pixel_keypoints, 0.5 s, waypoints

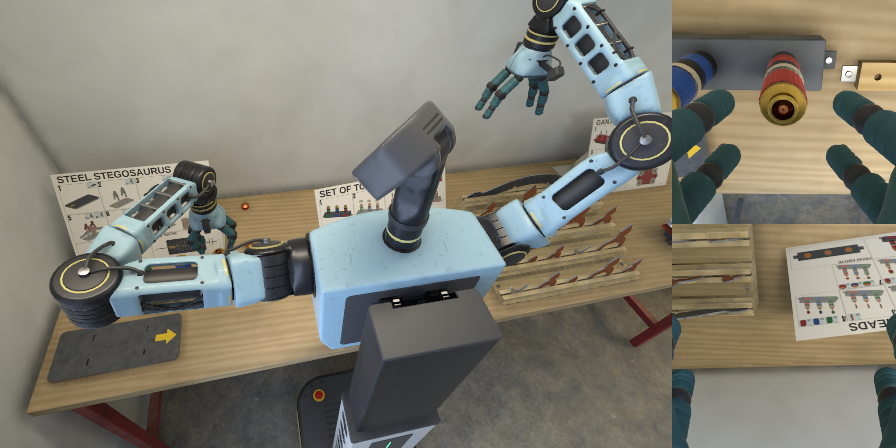R 399 -268 802, -5 68 73, -98 12 -17, 112, tips 19 -66 131, 19 66 131, -19 66 131, -19 -66 131. L -317 49 924, -5 68 74, 97 -13 18, 54, tips 18 35 131, 19 -36 131, -19 -35 131, -19 35 131. Base. Camera 922, 5 -68 -74

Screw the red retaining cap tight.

R696244500 L371483508389518520371542494t500496500i500505499m500504500r500496500 B500500500
